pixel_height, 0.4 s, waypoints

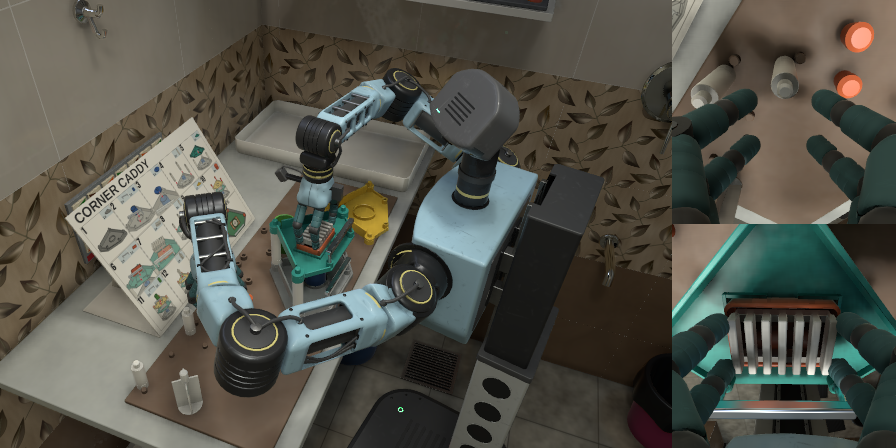R -12 724 886, 0 100 1, 38 -1 93, 68, tips 19 -43 131, 19 42 131, -19 40 131, -19 -44 132. L -204 806 752, 0 100 0, 95 0 32, 35, tips 19 26 131, 19 -25 131, -19 -25 131, -19 25 131. Base. Camera 904, 3 63 78, 100 -4 0

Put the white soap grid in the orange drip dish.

R315229175500500500499t500499500i500501500m500501500r500499500 L217298098i500500500m500500500r500500500 B500500500
